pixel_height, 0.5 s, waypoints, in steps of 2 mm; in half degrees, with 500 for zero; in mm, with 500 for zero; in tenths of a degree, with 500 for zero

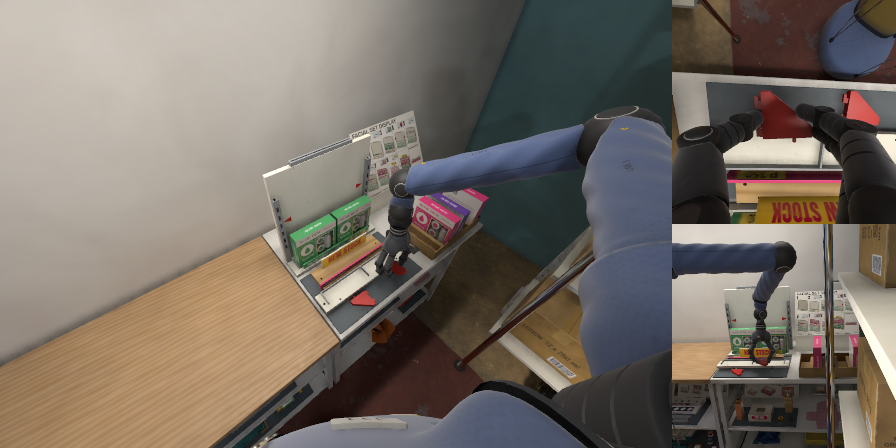R 219 805 544, 6 99 -14, -80 -4 -60, 53, tips 0 -39 176, 15 24 175, -15 49 178. Base. Camera 1748, 0 72 69, 100 0 0

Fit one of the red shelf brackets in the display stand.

R390244517508416509485t500513497i500499500m500481498 B500500500
